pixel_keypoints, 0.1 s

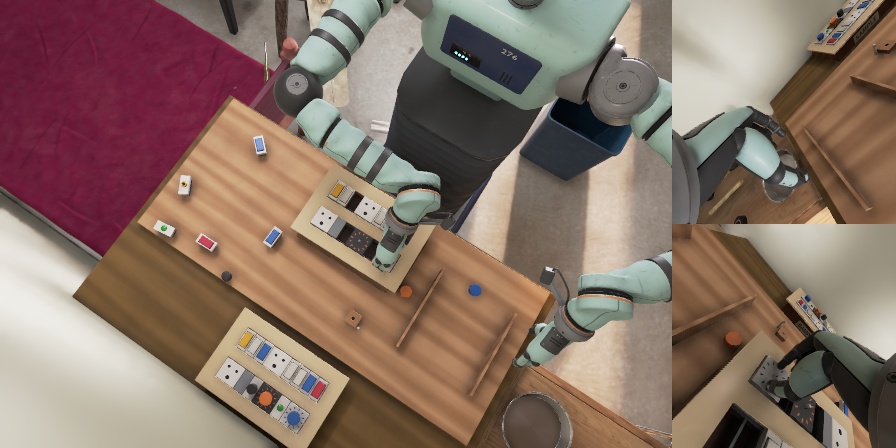R 107 72 1035, 0 25 97, -55 81 -21, 10, tips 13 23 104, 13 56 105, 5 36 63. L 353 228 909, -1 25 97, 56 -80 21, 36, tips 13 -6 104, 13 -73 105, 5 -37 63. Base. Camera 1107, 0 -24 -97

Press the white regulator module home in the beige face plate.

R555534510553540510544560509t500500500i500501500m500500500 L714680500692663499680698500t500500500i500500500m499500500 B500500500
